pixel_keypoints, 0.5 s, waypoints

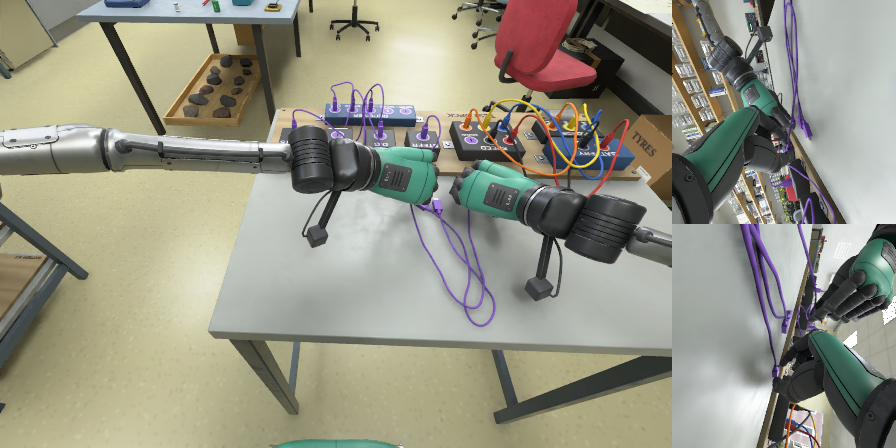R 247 -61 546, 24 -26 94, -95 -28 17, 10, tips 15 29 124, 15 64 125, 7 43 74, -10 40 66, -21 39 60. L 135 -71 509, 39 -22 90, -90 -32 31, 3, tips 13 -34 125, 16 -59 126, 7 -45 65, -10 -42 58, -22 -41 53. Base. Head 0 40. Camera 398, 0 -64 -77

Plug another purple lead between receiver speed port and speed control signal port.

R646475519642458514623451516t501499501i499501501m500500500r500500500l500501500 L566448500574434499584439502t501491497i501509498m500501500l501500499 B500500500 E501500
